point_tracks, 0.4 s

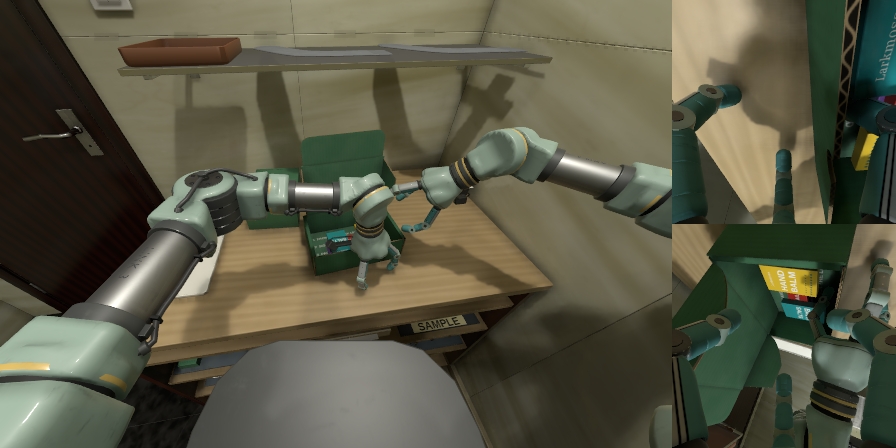R 153 -39 565, -63 38 68, -36 63 -68, 86, tips 0 -51 146, 44 26 146, -44 25 146. L 92 119 602, 12 72 68, -57 -51 64, 85, tips 0 51 147, 44 -25 147, -44 -26 147. Base. Head 0 43. Camera 518, 0 -73 -68
0: (442.2, 183.7, 0.484)
1: (399.8, 195.8, 0.601)
2: (392.3, 220.8, 0.529)
3: (0.000, -0.051, 0.146)
4: (0.044, 0.026, 0.146)
5: (-0.044, 0.025, 0.146)
10: (368.9, 237.1, 0.520)
11: (357.1, 255.7, 0.636)
12: (383.8, 281.3, 0.568)
13: (0.000, 0.051, 0.147)
14: (0.044, -0.025, 0.147)
15: (-0.044, -0.026, 0.147)
base: (0.000, 0.000, 0.000)
head: (0.001, 0.751)

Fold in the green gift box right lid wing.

0: (444.8, 181.5, 0.496)
1: (400.3, 198.6, 0.607)
2: (397.8, 221.0, 0.525)
10: (369.1, 226.2, 0.503)
11: (353.7, 244.9, 0.630)
12: (391.7, 278.8, 0.534)
13: (0.000, 0.082, 0.146)
14: (0.061, -0.036, 0.147)
15: (-0.062, -0.036, 0.147)
